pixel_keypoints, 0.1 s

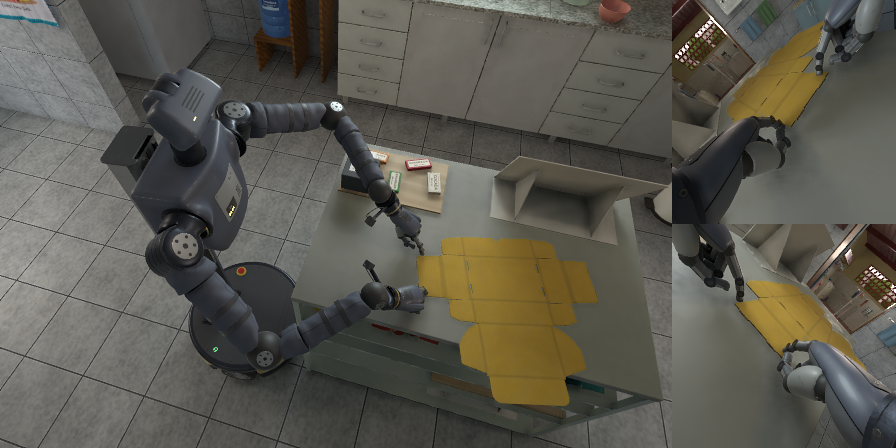R 221 244 1205, 14 52 84, 95 -32 4, 0, tips 33 78 95, 29 110 121, 6 40 64, -10 38 59, -22 37 54. L 237 65 1329, 10 61 78, -85 -35 38, 0, tips 33 -78 95, 28 -109 121, 6 -40 64, -10 -38 59, -22 -37 55. Base. Camera 2002, 1 -56 -83

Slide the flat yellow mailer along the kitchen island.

R567599500563623500569619500t500501500i500493503m500500500r500500500l500500500 L566496501561527501567530501t500500500i501505501m500500500r500500500l500500500 B500500500
